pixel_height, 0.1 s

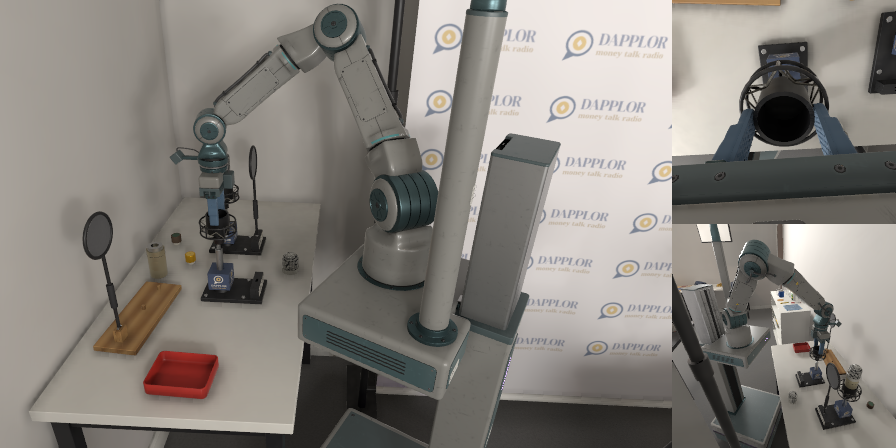R -271 553 1075, 0 100 0, 1 0 100, 56. Base. Camera 786, 2 47 88, 100 -4 0

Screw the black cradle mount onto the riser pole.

R216213233500500500491 B500500500
